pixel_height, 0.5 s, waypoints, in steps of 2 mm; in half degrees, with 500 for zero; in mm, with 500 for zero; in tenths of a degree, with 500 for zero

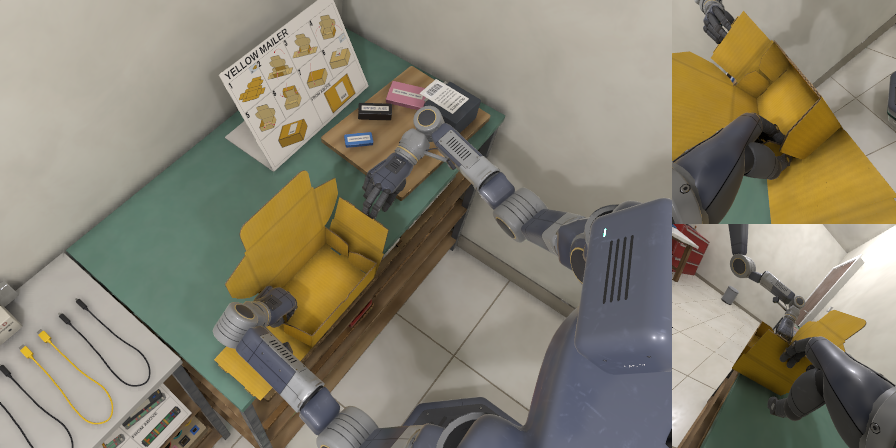R 100 1143 750, -31 88 -36, -58 -48 -66, 58, tips 15 13 124, 24 87 125, 6 85 125, -10 40 66, -22 39 59. L -127 1242 516, -7 100 7, -60 2 -80, 0, tips 15 -45 122, 21 -59 124, 4 -59 124, -12 -59 121, -28 -60 109. Base. Camera 2039, 0 85 53, 100 0 0

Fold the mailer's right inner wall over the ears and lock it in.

R360229449494500505471t501519498i499483500m500484498r500500498l501500499 L281321393499500500500t501491497i500503500m500501500r499500499l501499500
